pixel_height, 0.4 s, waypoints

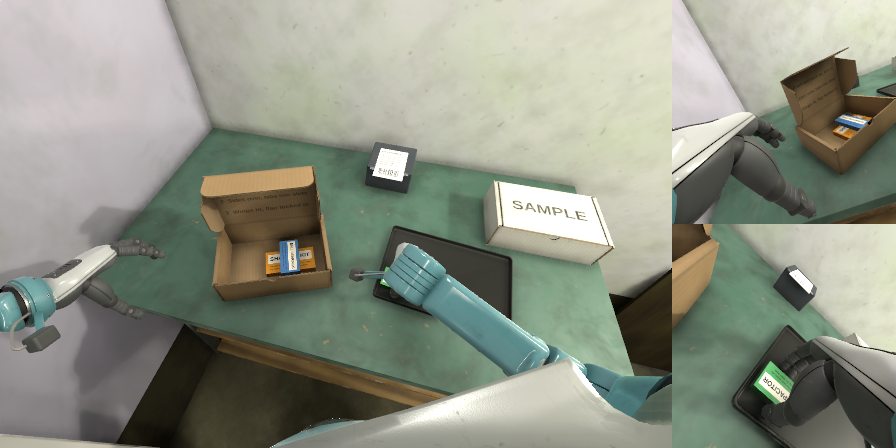R 135 594 312, -1 100 -4, 36 4 93, 54, tips 15 14 124, 21 87 125, 4 80 125. L -330 480 247, 38 91 18, -7 22 -97, 90, tips 15 6 124, 21 -100 126, 4 -99 126. Base. Head -15 52. Camera 615, 0 79 62, 100 0 0

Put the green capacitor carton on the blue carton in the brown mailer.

R397280019505501499498t500500500i500494500m500500500 L145281135t500500500i500500500m500500500 B500500500
